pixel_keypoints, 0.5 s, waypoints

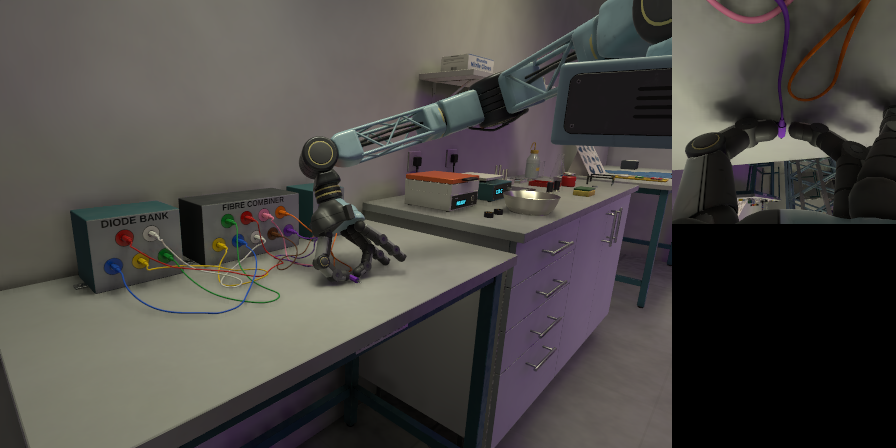R 36 117 888, 28 96 -8, 82 -19 54, 12, tips 0 -19 157, 30 124 157, 0 16 160, -30 125 157. Camera 330, 2 -97 -24

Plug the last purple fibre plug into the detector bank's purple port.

R500500500512580503519576497t500504499i500499501m500492497r500499501
